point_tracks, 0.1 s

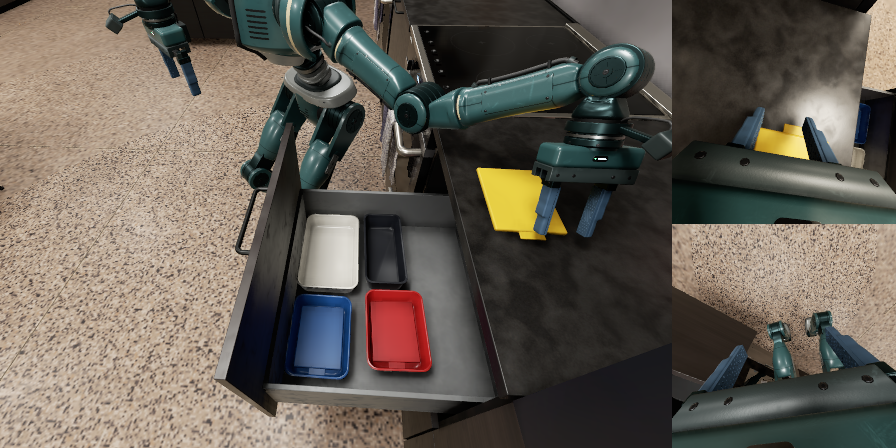R -367 -347 724, 1 63 78, -66 -58 47, 110. L 346 4 455, -2 93 38, -100 -5 6, 54. Camera 787, -1 -63 -78
0: (160.1, 22.4, 0.630)
1: (195.0, 89.3, 0.693)
2: (172.2, 70.4, 0.754)
10: (589.9, 144.9, 0.410)
11: (537.4, 224.5, 0.458)
12: (588.2, 226.9, 0.453)

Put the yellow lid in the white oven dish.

0: (160.1, 22.4, 0.630)
1: (195.1, 89.3, 0.693)
2: (172.2, 70.4, 0.754)
10: (584.9, 143.7, 0.410)
11: (531.6, 222.6, 0.459)
12: (582.2, 225.7, 0.455)
